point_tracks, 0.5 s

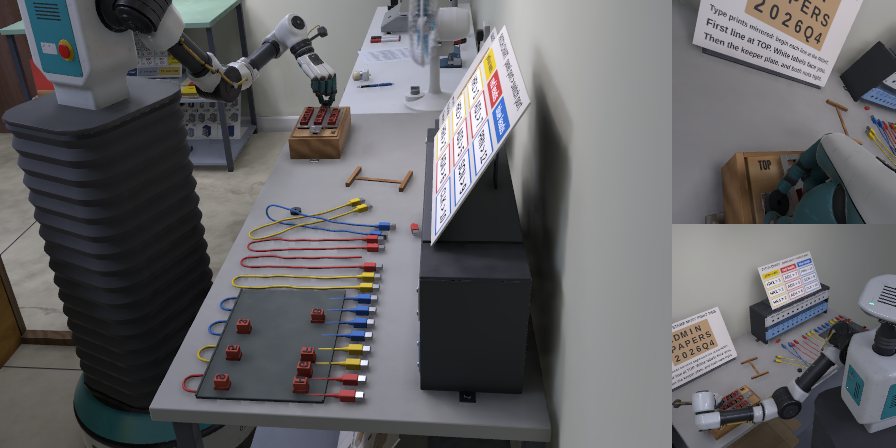R -30 -358 1995, 7 87 48, 69 31 -66, 9, tips 16 29 124, 15 63 125, 7 45 63, -10 42 56, -22 42 51. Base. Camera 1570, -7 -87 -48
0: (321.4, 58.4, 1.938)
1: (321.2, 98.4, 2.005)
2: (328.1, 100.3, 1.986)
3: (0.016, 0.029, 0.124)
4: (0.015, 0.063, 0.125)
5: (0.007, 0.045, 0.063)
6: (-0.010, 0.042, 0.056)
7: (-0.022, 0.042, 0.051)
base: (0.000, 0.000, 0.000)

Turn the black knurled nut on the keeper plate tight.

0: (321.4, 57.2, 1.935)
1: (319.1, 97.6, 2.001)
2: (330.1, 98.9, 1.984)
3: (0.016, 0.024, 0.124)
4: (0.015, 0.069, 0.125)
7: (-0.022, 0.042, 0.050)
